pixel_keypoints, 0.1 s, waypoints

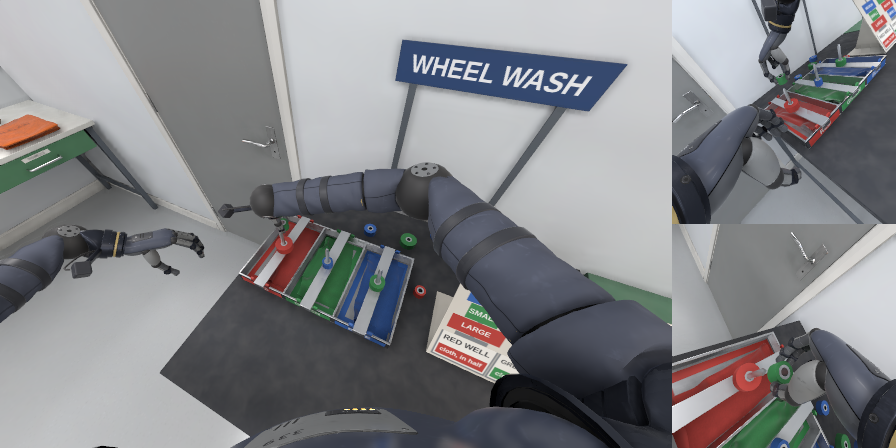R -163 -1 708, 7 63 77, -16 -76 64, 28, tips 15 24 125, 24 66 125, 7 67 125, -10 43 56, -22 42 51. L -402 103 628, 35 64 68, -75 63 -20, 60, tips 15 -9 124, 21 -84 125, 4 -84 125, -13 -84 122, -27 -86 109. Base. Head -8 50. Camera 714, 0 -64 -77

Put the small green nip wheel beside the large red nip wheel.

R430460508442508513442495501t501508498i499497499m500495498r500500500l500500500 L312515500341568501363542499t500500500i500500500m500500500r500501500l500501501 B500500500 E503500
